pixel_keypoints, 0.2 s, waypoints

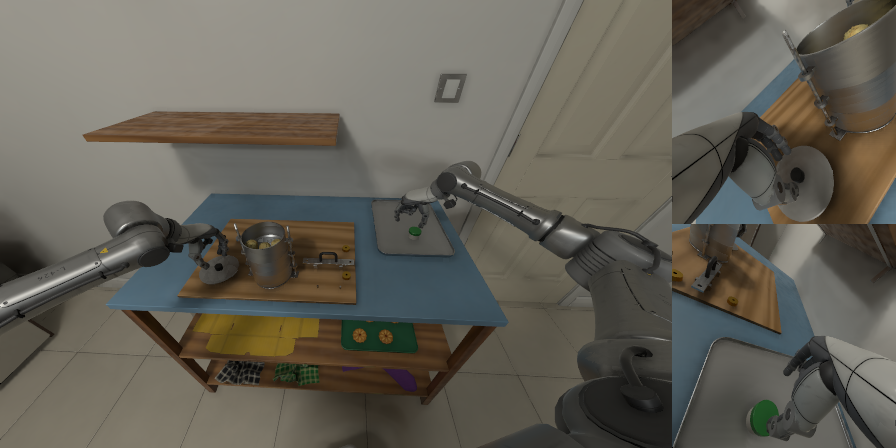R 261 -8 796, 4 74 67, -86 -32 40, 43, tips 12 11 134, 16 92 136, 6 47 80, -11 44 71. L -360 101 661, 1 78 62, -37 58 -73, 41, tips 14 -22 134, 26 -79 135, 7 -80 135, -11 -44 72. Base. Head -14 38. Camera 553, 0 -79 -62

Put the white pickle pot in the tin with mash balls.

R580460481586501496564493496t500499500i500500500m500500499r499500499 L363502501370560501386539501t500500500i500500500m501500500r500500500
